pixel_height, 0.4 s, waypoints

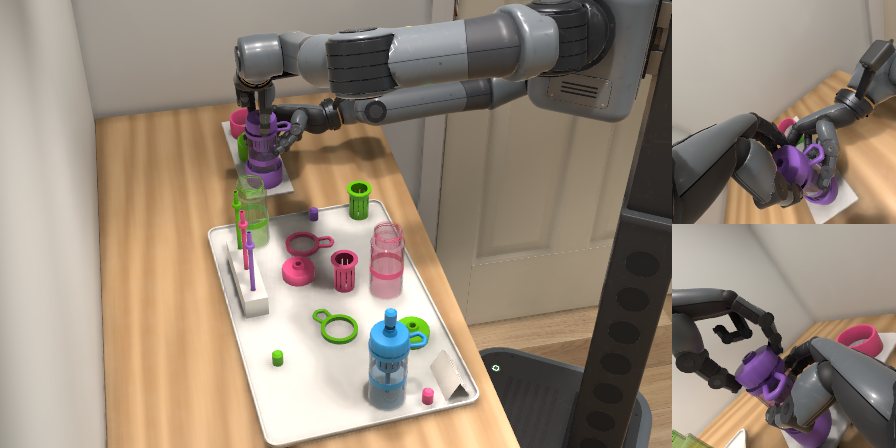R -141 1093 1561, -57 25 -78, -81 0 59, 51, tips 17 13 123, 27 80 125, 6 80 125, -14 43 57. L -144 1034 1558, -1 100 -1, 24 -1 -97, 50, tips 17 -11 123, 26 -79 125, 6 -78 125, -13 -41 58. Camera 1183, 0 64 77, 100 0 0

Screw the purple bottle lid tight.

R263142089500500500486t503529494i499485498m500486497r500500500 L260118149500567498485t501485499i499510499m500509498r500499499
